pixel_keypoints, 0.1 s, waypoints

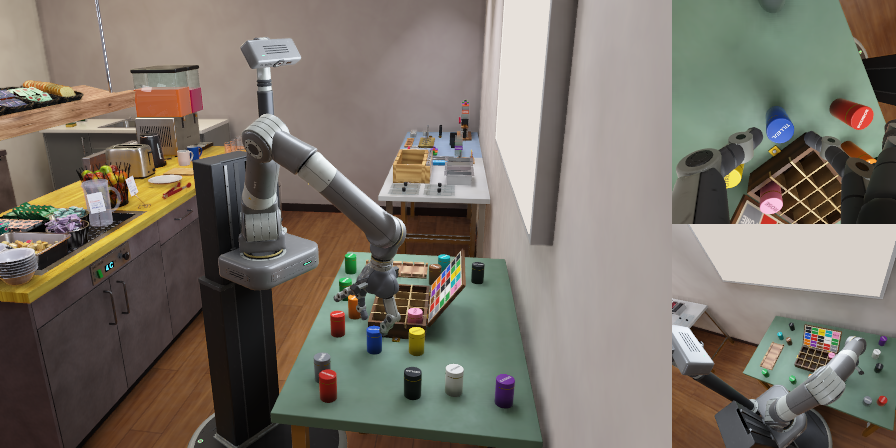R 105 266 1570, -8 89 45, -63 -39 67, 56, tips 0 -41 176, 30 125 157, 0 38 178, -30 125 157. Base. Camera 864, -3 -94 -33

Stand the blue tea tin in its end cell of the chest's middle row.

R542596503545659506530640502t500505500i500500500m500495500r500500500
